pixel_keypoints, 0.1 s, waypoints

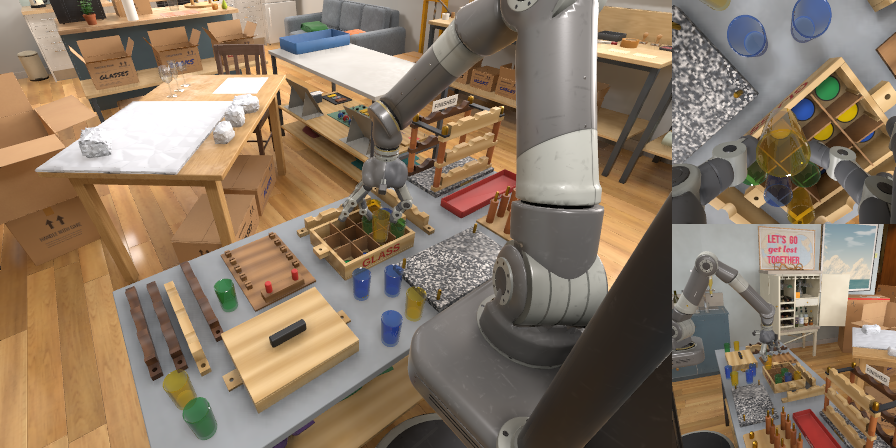R 123 -26 1006, 1 79 61, -98 -13 17, 41, tips 0 -34 176, 30 101 174, 0 30 178, -30 103 173. Base. Camera 784, -3 -79 -62

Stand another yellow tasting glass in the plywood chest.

R549420545554476544538473541t500515496i500499500m500477493r500505497 B500500500
